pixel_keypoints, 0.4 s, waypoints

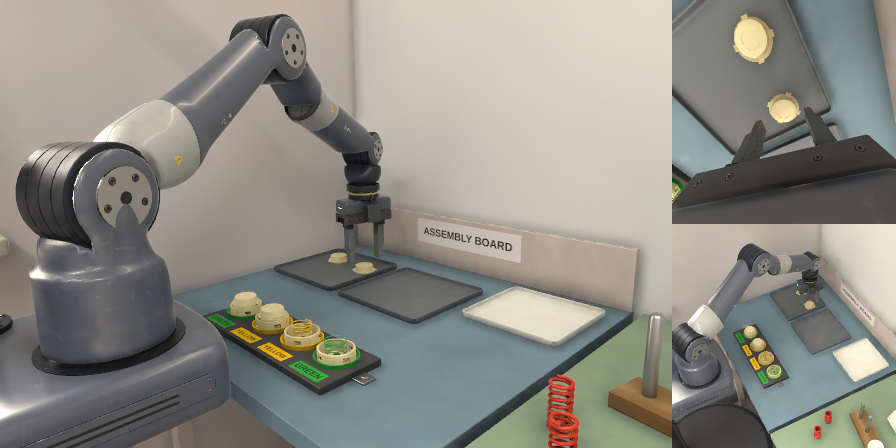R 62 63 1127, 4 97 23, 88 -14 45, 57. Base. Camera 365, -4 -97 -23

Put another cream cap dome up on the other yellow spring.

R528464507515550505543539510 B500500500
